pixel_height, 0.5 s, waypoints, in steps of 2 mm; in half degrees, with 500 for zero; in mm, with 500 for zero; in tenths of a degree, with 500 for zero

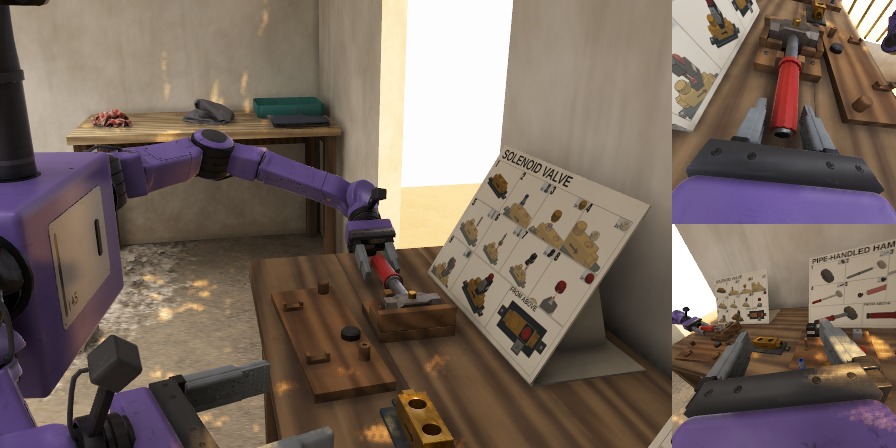R -42 299 418, 84 7 53, 53 2 -85, 94. L 90 479 1129, 19 45 -87, -98 0 -22, 48. Base. Camera 1329, 0 32 95, 100 0 0

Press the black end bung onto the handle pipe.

R281411515 L379251450516509495500
